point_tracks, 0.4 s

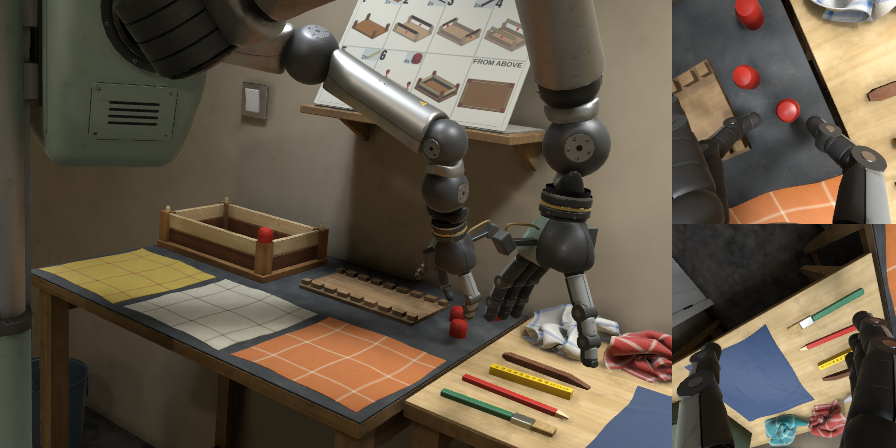R 261 132 881, -9 97 24, -47 -25 84, 126, tips 0 -75 145, 23 74 147, 0 74 147, -23 74 147. L 220 140 1259, 18 84 50, 39 41 -83, 45, tips 0 32 145, 23 -100 131, 0 -31 146, -23 -103 129. Base. Camera 480, 9 -97 -24
0: (558.8, 236.2, 0.852)
1: (587.7, 351.8, 0.819)
2: (503.4, 307.4, 0.943)
3: (0.000, -0.075, 0.145)
4: (0.023, 0.074, 0.147)
5: (0.000, 0.074, 0.147)
6: (-0.023, 0.074, 0.147)
10: (450.8, 245.5, 1.198)
11: (467.4, 310.1, 1.232)
12: (448.1, 292.0, 1.285)
13: (0.000, 0.032, 0.145)
14: (0.023, -0.100, 0.131)
15: (0.000, -0.031, 0.146)
16: (-0.023, -0.103, 0.129)
base: (0.000, 0.000, 0.000)

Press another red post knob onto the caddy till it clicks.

0: (558.6, 236.2, 0.852)
1: (587.6, 351.7, 0.819)
2: (503.4, 307.4, 0.943)
10: (451.8, 250.4, 1.203)
11: (468.2, 314.5, 1.237)
12: (449.1, 296.4, 1.290)
14: (0.023, -0.103, 0.129)
16: (-0.023, -0.102, 0.130)
